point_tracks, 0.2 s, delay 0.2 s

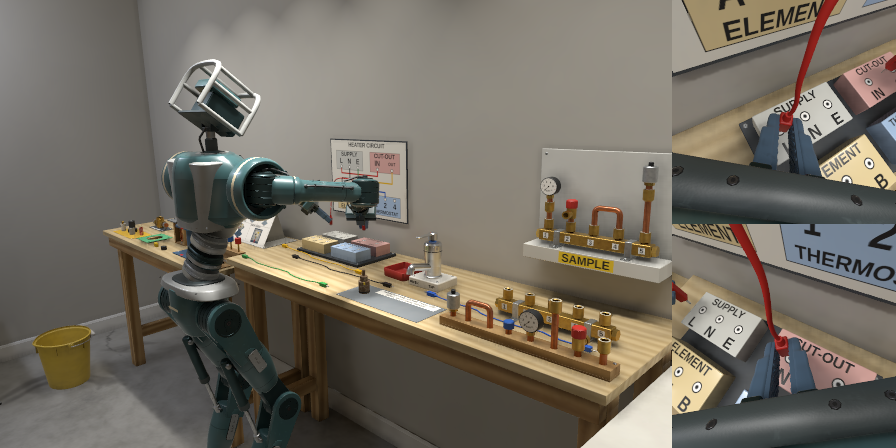R 107 5 2151, 14 49 86, 99 0 -16, 12. L -32 -21 2304, 75 64 16, 2 22 -98, 12. Base. Camera 594, -4 -98 -22
0: (359.5, 208.3, 2.048)
1: (358.5, 224.2, 2.154)
2: (366.7, 224.2, 2.149)
10: (305.3, 199.4, 2.285)
11: (327.4, 218.9, 2.289)
12: (327.3, 217.2, 2.320)
base: (0.000, 0.000, 0.000)

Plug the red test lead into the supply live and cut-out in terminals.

0: (359.5, 211.0, 2.049)
1: (360.1, 226.8, 2.154)
2: (365.3, 226.8, 2.151)
10: (305.4, 201.9, 2.286)
11: (327.5, 221.1, 2.296)
12: (327.4, 220.0, 2.316)
